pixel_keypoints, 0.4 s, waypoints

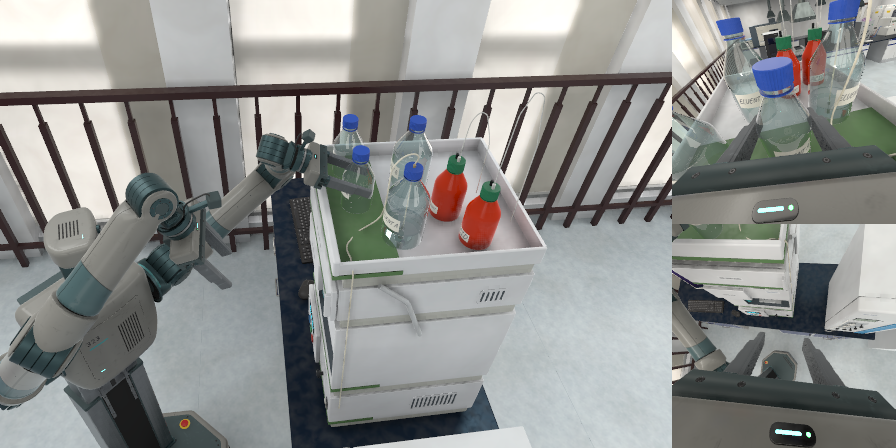R -236 91 1105, 31 52 79, 12 81 -58, 70. L 77 -113 1386, 91 28 30, 2 70 -72, 82. Camera 2625, 5 -72 -70

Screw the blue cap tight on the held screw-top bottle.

R359520500 L482376450527416452525383449
